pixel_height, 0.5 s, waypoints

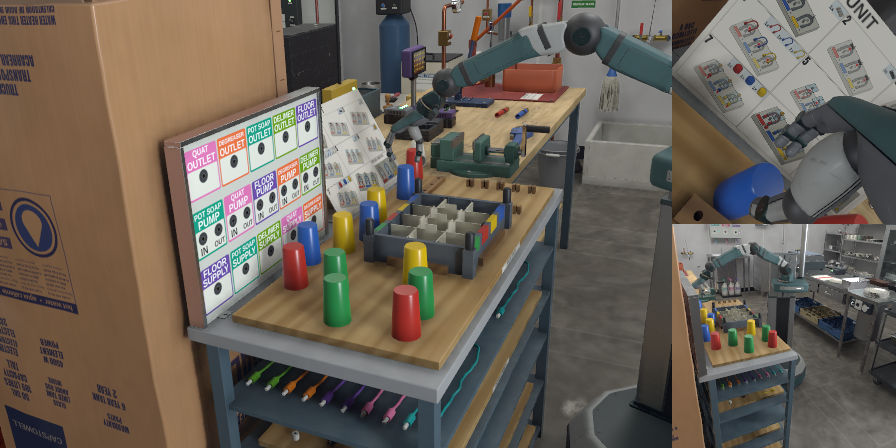R 164 550 1857, 0 100 0, -90 0 43, 57, tips 15 11 124, 24 83 126, 7 83 125. Base. Camera 689, -2 37 93, 100 5 0

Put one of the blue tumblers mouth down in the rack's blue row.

R404159127500502500501t500500500i500500500m500500500 B500500500
